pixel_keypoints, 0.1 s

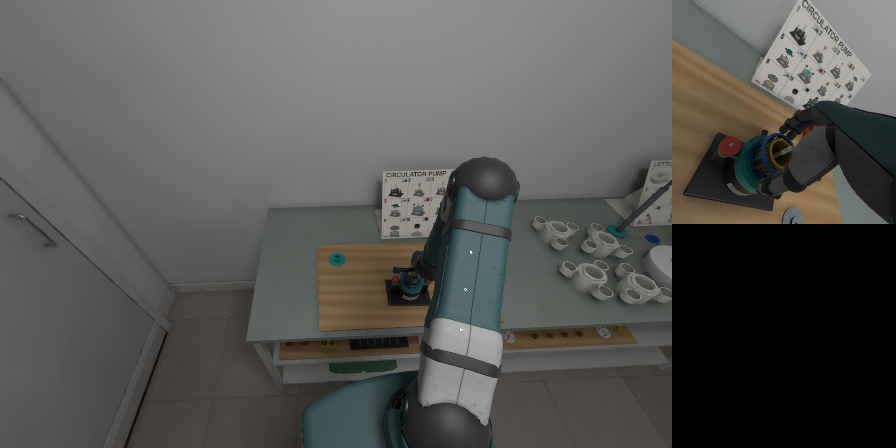R 273 174 987, -1 68 73, 29 -70 65, 73, tips 15 3 125, 24 90 125, 7 90 125. Camera 1739, 0 -68 -73

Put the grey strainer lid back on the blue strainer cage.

R585536483576582488579554482t500501500i500501500m500501500
